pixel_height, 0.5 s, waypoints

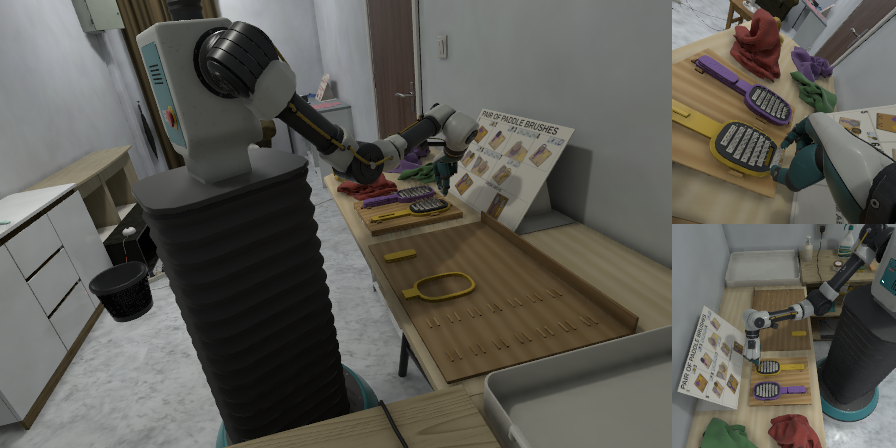R 270 434 1087, -1 100 -1, -10 1 99, 17, tips 15 24 124, 15 68 125, 7 44 63, -10 42 57, -22 41 51. Base. Camera 525, -6 42 90, 99 14 0

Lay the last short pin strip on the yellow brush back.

R440192071501492499485t501515496i502486496m500500500r501499500l501499501 B500499500
